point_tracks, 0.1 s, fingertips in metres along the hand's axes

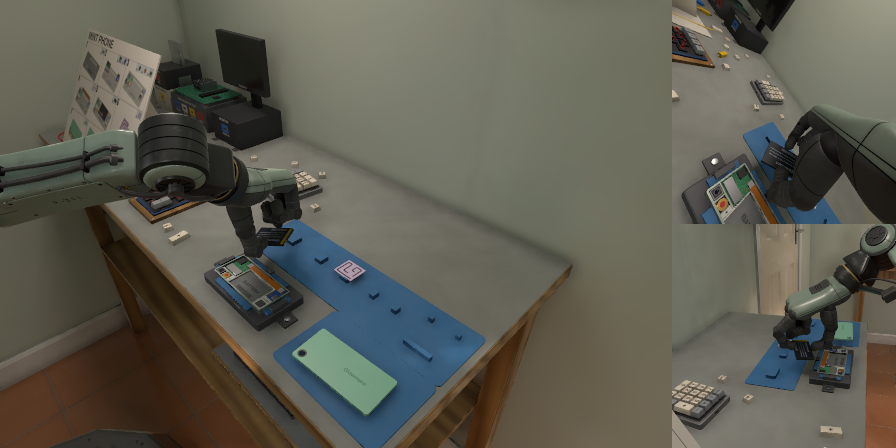R -100 22 699, 20 77 61, 39 -63 67, 20, tips 22 30 129, 23 82 130, 8 54 76, -13 52 68. Camera 461, -2 -83 -56
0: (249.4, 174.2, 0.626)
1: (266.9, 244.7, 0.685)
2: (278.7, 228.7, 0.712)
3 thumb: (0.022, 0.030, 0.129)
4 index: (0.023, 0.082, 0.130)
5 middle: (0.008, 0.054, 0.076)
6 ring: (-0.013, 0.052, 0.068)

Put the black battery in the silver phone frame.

0: (243.0, 188.0, 0.599)
1: (261.5, 258.0, 0.662)
2: (266.2, 247.4, 0.681)
3 thumb: (0.022, 0.035, 0.127)
4 index: (0.024, 0.076, 0.128)
